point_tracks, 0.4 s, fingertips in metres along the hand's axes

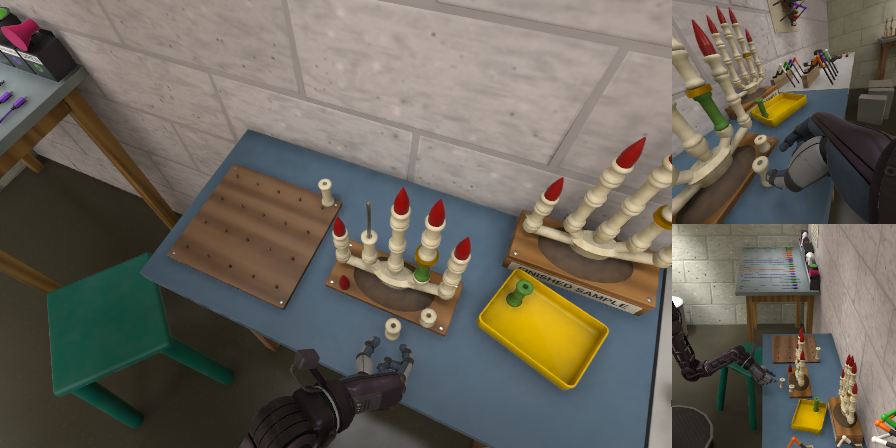R 80 184 609, 27 -40 88, 96 20 -20, 17, tips 13 19 105, 13 60 106, 6 36 62, -8 34 56, -18 33 50. Base. Camera 672, -8 -51 -86
0: (373.1, 410.5, 0.504)
1: (376.3, 342.8, 0.612)
2: (400.4, 349.2, 0.605)
3 thumb: (0.013, 0.019, 0.105)
4 index: (0.013, 0.060, 0.106)
5 middle: (0.006, 0.036, 0.062)
6 ring: (-0.008, 0.034, 0.056)
7 little: (-0.018, 0.033, 0.050)
base: (0.000, 0.000, 0.000)

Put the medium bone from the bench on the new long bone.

0: (378.0, 390.6, 0.541)
1: (379.7, 330.4, 0.650)
2: (402.7, 336.1, 0.643)
3 thumb: (0.013, 0.018, 0.105)
5 middle: (0.006, 0.036, 0.061)
6 ring: (-0.008, 0.034, 0.055)
7 little: (-0.018, 0.032, 0.050)
